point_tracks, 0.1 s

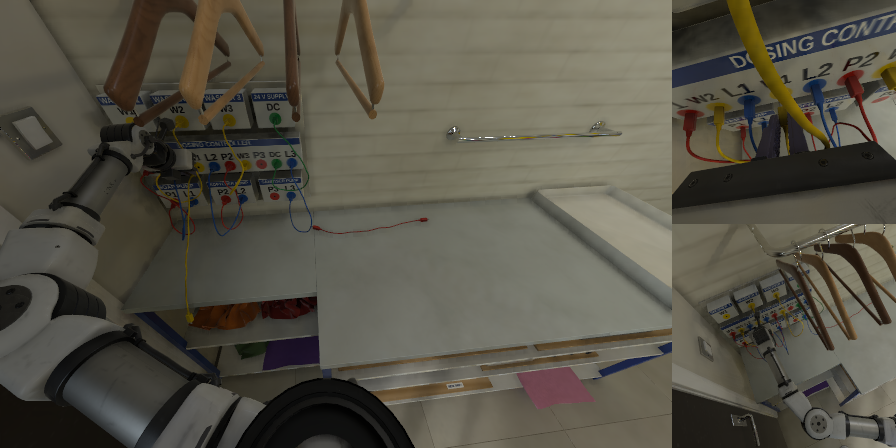R -443 -159 684, -7 5 100, 99 -7 7, 12. Base. Camera 609, 0 -74 -67
0: (162.7, 157.4, 0.564)
1: (184.5, 171.1, 0.683)
2: (195.4, 170.5, 0.685)
base: (0.000, 0.000, 0.000)

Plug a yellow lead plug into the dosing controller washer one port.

0: (163.2, 156.5, 0.566)
1: (187.0, 170.4, 0.685)
2: (193.8, 170.1, 0.686)
